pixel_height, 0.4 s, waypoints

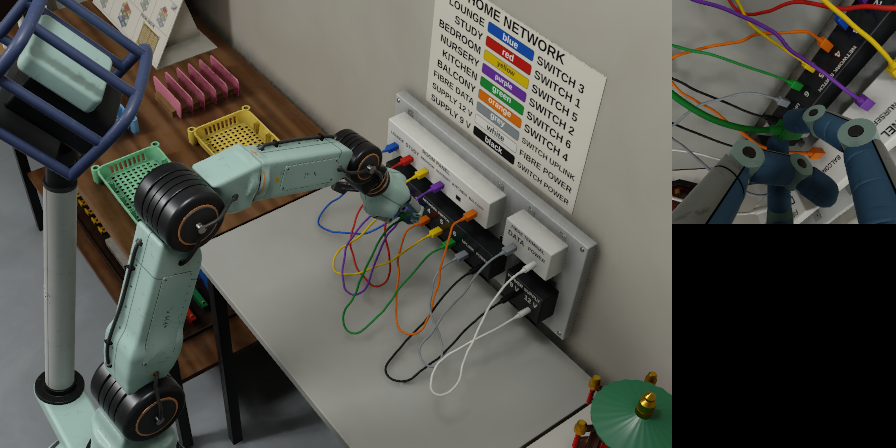R 136 1214 1266, 40 86 32, 66 -51 55, 20, tips 0 28 102, 12 1 144, -12 1 144. Base. Camera 1465, 0 70 72, 100 -1 0

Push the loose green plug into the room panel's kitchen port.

R434206233502513498499i476498486m523496486 B500500500
